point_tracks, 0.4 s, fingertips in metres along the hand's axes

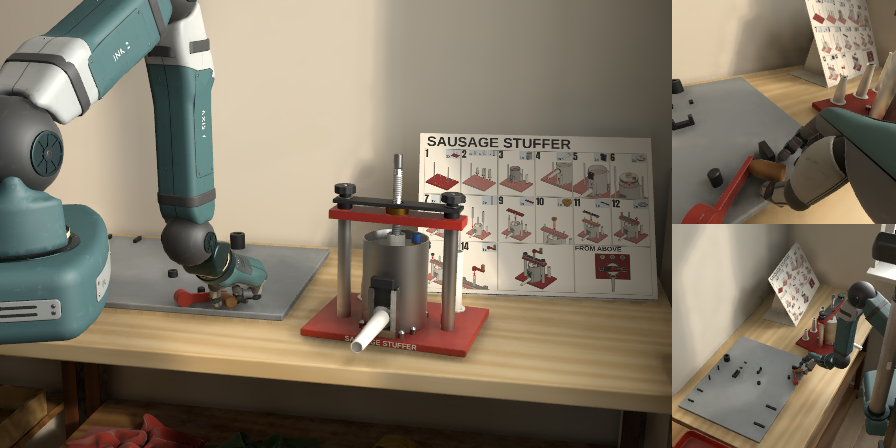R -173 125 1570, -28 61 74, 90 -10 43, 18, tips 15 24 125, 16 70 125, 6 44 74. Base. Camera 1391, 1 -97 -25
0: (246.3, 256.1, 1.481)
1: (219.8, 299.8, 1.562)
2: (241.6, 296.7, 1.578)
3 thumb: (0.015, 0.024, 0.125)
4 index: (0.016, 0.070, 0.125)
5 middle: (0.006, 0.044, 0.074)
base: (0.000, 0.000, 0.000)

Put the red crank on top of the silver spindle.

0: (246.6, 256.2, 1.481)
1: (223.3, 299.5, 1.565)
2: (238.8, 297.3, 1.576)
3 thumb: (0.016, 0.033, 0.124)
4 index: (0.016, 0.064, 0.125)
5 middle: (0.006, 0.044, 0.073)
